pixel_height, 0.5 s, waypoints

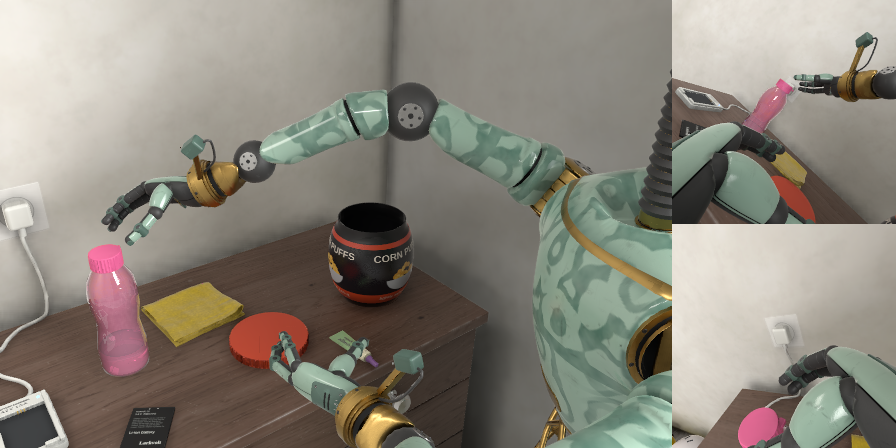R -288 385 733, -65 50 -57, -63 7 78, 62, tips 12 2 105, 18 76 105, 3 77 106. L -18 479 609, 5 9 99, 100 0 -5, 81, tips 13 11 103, 17 -87 105, 3 -90 105. Camera 599, 0 46 89, 100 0 0

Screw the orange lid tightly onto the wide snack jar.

R122223220500500500501t500500500i500500500m500500500 L321342120500500500500t500500500i500499500m500500500
